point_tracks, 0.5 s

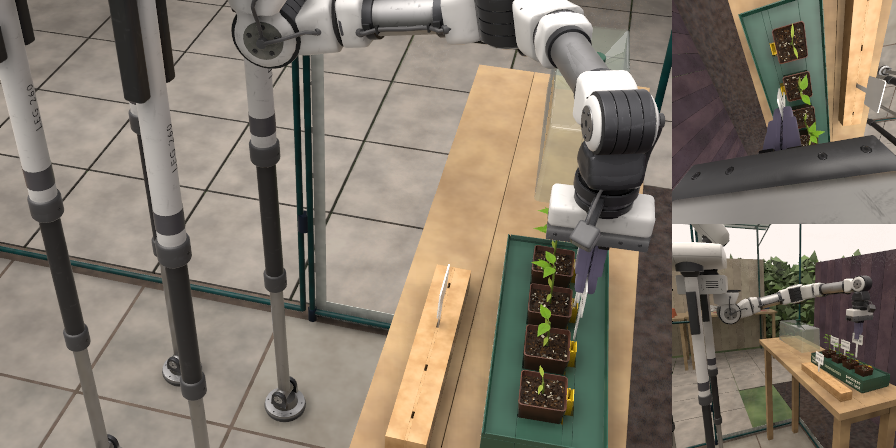R 295 67 1143, 1 77 64, -97 -13 18, 1. Base. Camera 958, 0 -78 -63
0: (602.1, 199.6, 1.067)
1: (594.2, 280.9, 1.141)
2: (576.3, 278.4, 1.145)
base: (0.000, 0.000, 0.000)

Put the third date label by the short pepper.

0: (600.4, 209.0, 1.074)
1: (592.3, 289.1, 1.148)
2: (575.1, 286.8, 1.151)
